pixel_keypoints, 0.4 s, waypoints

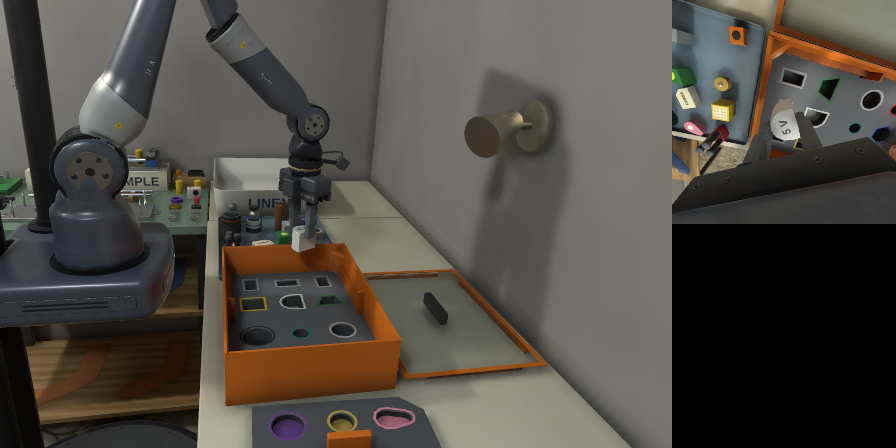R -71 10 1023, -7 93 35, 70 30 -65, 36. Base. Camera 533, 7 -93 -36

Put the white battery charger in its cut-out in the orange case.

R464448469451529459471535481 B500500500
